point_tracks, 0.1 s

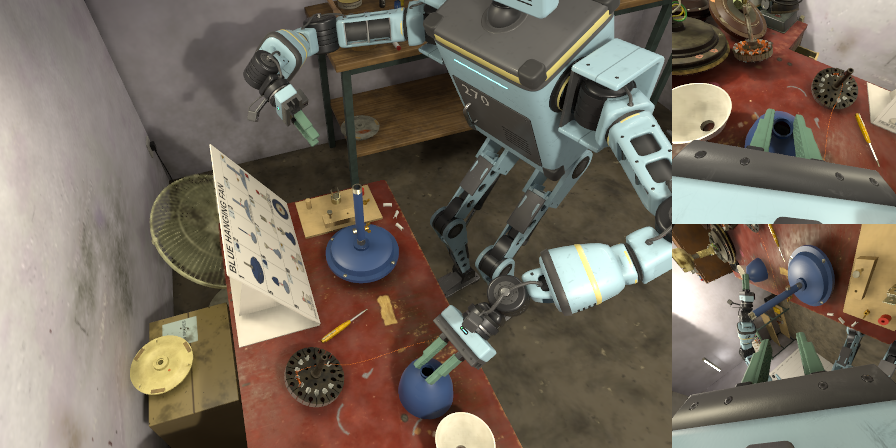R -55 -207 1138, 60 79 -7, -8 15 99, 36. L 173 279 907, -70 70 13, -49 -61 62, 27. Camera 1733, -9 -67 -74
0: (282.2, 97.6, 1.146)
1: (312.4, 132.7, 1.110)
2: (311.7, 140.3, 1.165)
10: (472.4, 327.1, 0.891)
11: (418.4, 359.6, 0.921)
12: (433.5, 379.5, 0.892)

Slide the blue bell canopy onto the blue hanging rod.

0: (282.1, 97.6, 1.146)
1: (312.3, 132.7, 1.110)
2: (311.7, 140.2, 1.165)
10: (472.9, 321.3, 0.881)
11: (419.0, 355.1, 0.910)
12: (432.1, 372.6, 0.885)
